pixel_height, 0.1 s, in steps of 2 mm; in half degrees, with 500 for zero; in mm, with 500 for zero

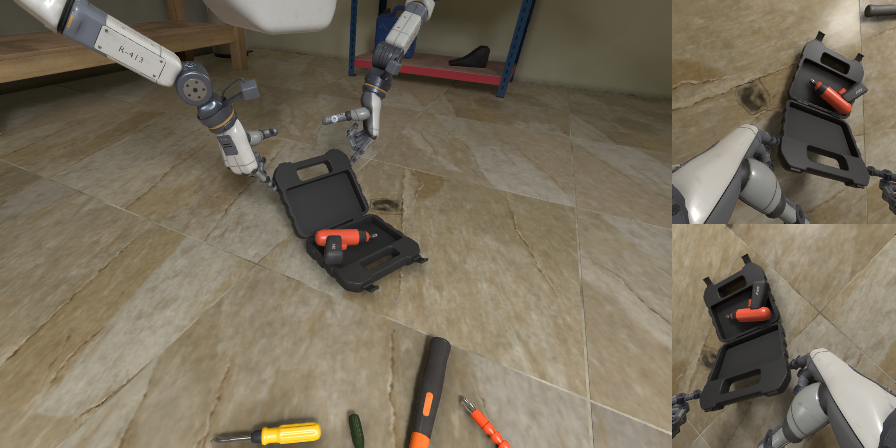R -127 325 702, 48 46 74, 2 84 -54, 73, tips 15 -12 123, 13 107 123, 6 44 75, -10 40 66, -22 39 59. L 16 325 807, -84 48 -24, -52 -83 18, 72, tips 15 12 123, 13 -106 123, 6 -44 74, -10 -40 66, -21 -39 60. Camera 490, 1 57 82, 100 -2 0

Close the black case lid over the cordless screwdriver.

R281154094500500499499t500500500i503498502m500500500r500500500l500500500 L346137095499500502499t500500500i502501501m500500500r500500500l500500500
